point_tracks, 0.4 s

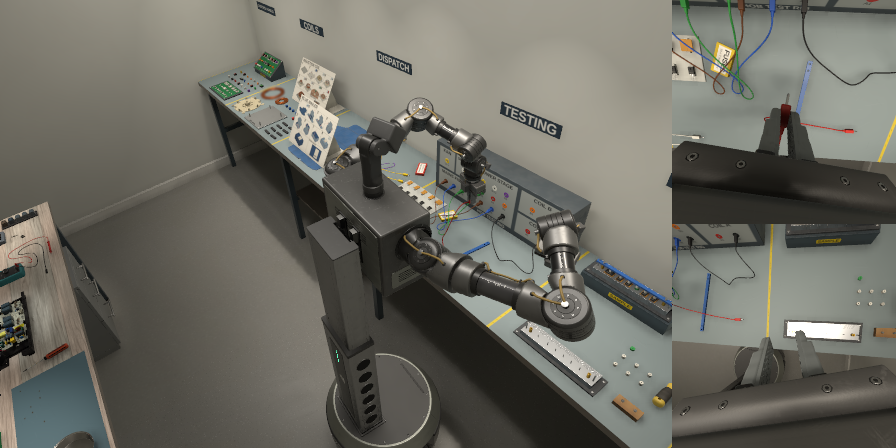R 667 123 1385, 34 41 85, 75 42 -51, 30. L 562 -100 1884, 18 66 73, 40 62 -67, 11. Base. Camera 1499, -12 -74 -66
0: (556.6, 249.0, 1.284)
1: (545.8, 259.6, 1.398)
2: (562.0, 267.1, 1.373)
10: (471.6, 177.6, 1.797)
11: (472.7, 201.1, 1.874)
12: (468.3, 196.7, 1.894)
base: (0.000, 0.000, 0.000)

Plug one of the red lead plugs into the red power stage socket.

0: (556.6, 248.9, 1.284)
1: (545.8, 259.5, 1.398)
2: (562.1, 267.1, 1.373)
10: (470.0, 184.8, 1.871)
11: (477.1, 202.3, 1.954)
12: (473.8, 200.0, 1.967)
